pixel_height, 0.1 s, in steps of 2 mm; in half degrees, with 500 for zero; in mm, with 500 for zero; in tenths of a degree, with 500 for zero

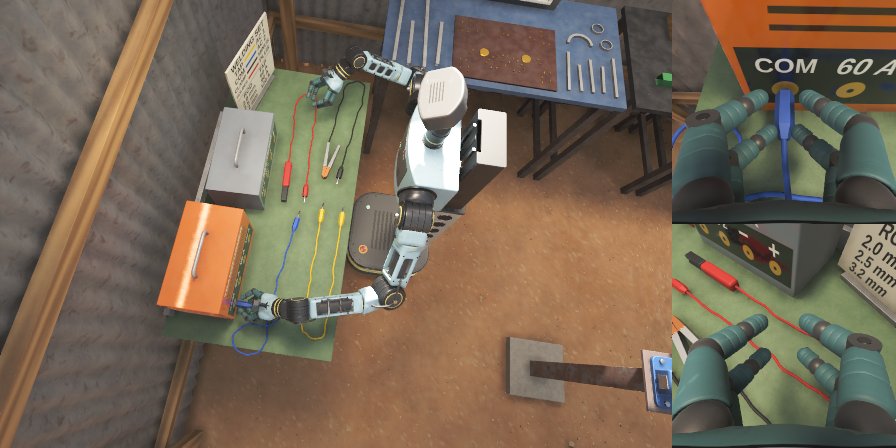R -22 1254 906, -68 60 -42, -53 0 85, 26, tips 19 -21 131, 19 21 131, -19 21 131, -19 -21 131. L -238 1324 133, -83 55 12, 14 0 99, 26, tips 19 21 131, 19 -22 131, -19 -13 130, -19 14 130. Base. Camera 2204, 5 95 31, 100 -5 0

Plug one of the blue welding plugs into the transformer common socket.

R313099474500500500500t500500500i500500500m500500500r500500500 L240303439500500501500t500500500i500500500m500523488r500477489 B500500500
